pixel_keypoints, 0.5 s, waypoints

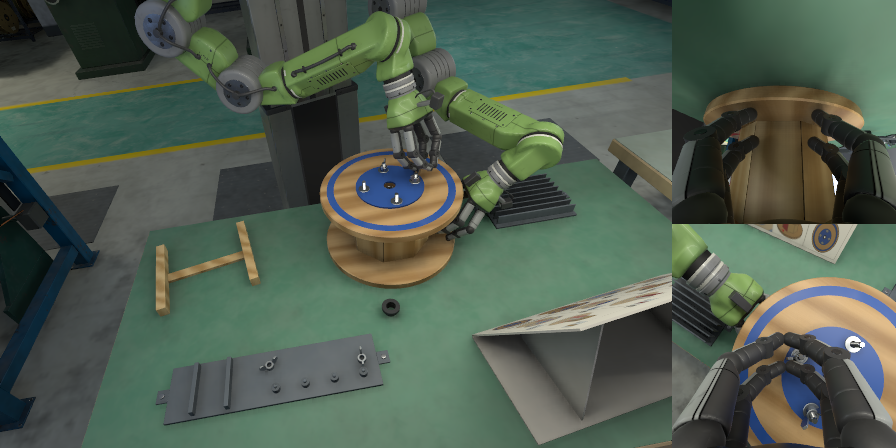R 183 -126 784, 37 85 37, -73 51 -45, 0, tips 19 -6 146, 18 7 146, -18 9 146, -18 -5 145. L 245 -8 875, -62 58 52, 4 69 -72, 60, tips 19 38 147, 18 -38 147, -18 -38 147, -18 38 147. Base. Camera 660, -9 -72 -68

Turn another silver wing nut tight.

R572341460593423462587429462t500503499i500497498m500496499r500502500 L645448506608515503599477508t501501500i500499500 B500500500
